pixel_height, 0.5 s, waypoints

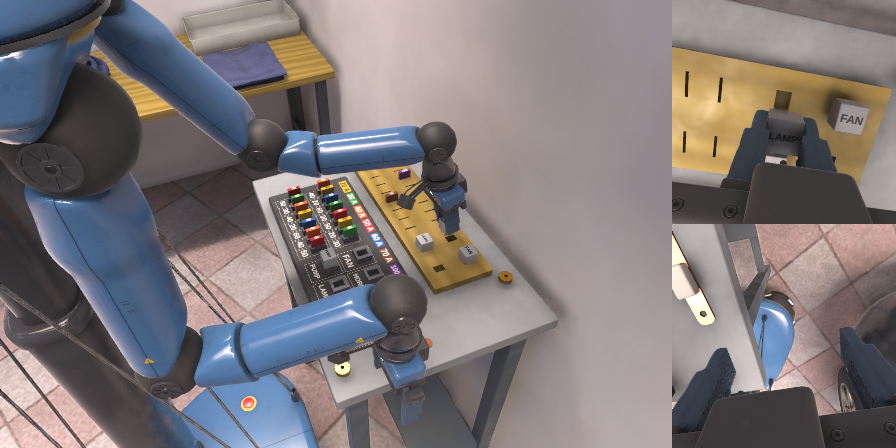R 46 740 390, 0 100 0, 34 0 -94, 94. L 190 731 760, 20 98 7, 34 0 -94, 28. Base. Camera 806, -5 69 73, 100 7 0

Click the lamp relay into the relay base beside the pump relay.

R394386067500500500500 L367253090500500500472 B500500500
